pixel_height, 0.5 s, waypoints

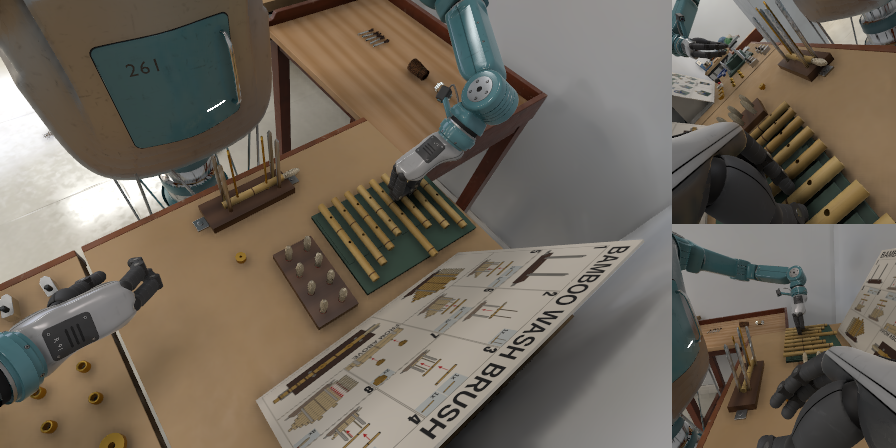R -237 453 202, -22 65 73, 96 0 29, 28, tips 15 26 124, 24 68 126, 6 68 125. L 180 561 444, -1 100 -1, 83 2 55, 5, tips 16 -33 124, 16 -61 126, 6 -44 74. Base. Camera 586, 7 84 54, 100 -9 0

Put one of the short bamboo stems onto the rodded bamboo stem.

R116274133t500500500i500500500m500500500 L402191027500500500495t499495500i500506500m500500500 B500500500
